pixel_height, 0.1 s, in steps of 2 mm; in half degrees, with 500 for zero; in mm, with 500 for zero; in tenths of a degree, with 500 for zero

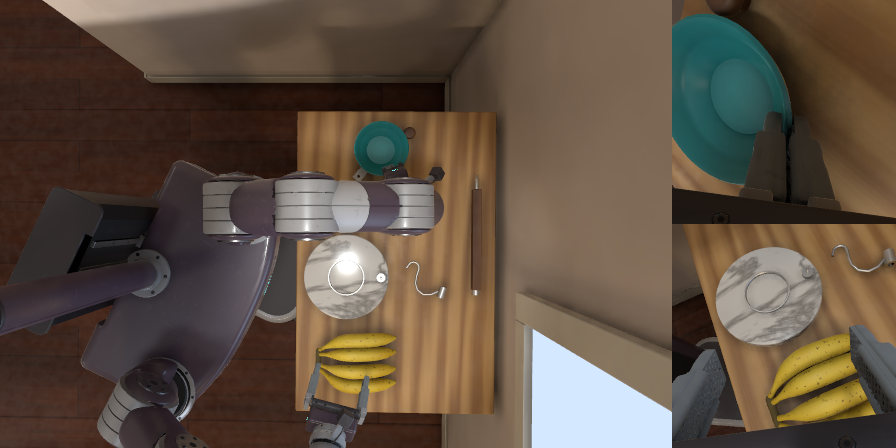R -23 1140 -328, 16 73 66, 97 2 -25, 94. L 93 1334 119, -16 89 43, 30 46 -84, 7. Base. Camera 2172, -3 100 -1, 100 3 0

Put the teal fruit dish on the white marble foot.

R340376516 L389171421500500500494 B500500500
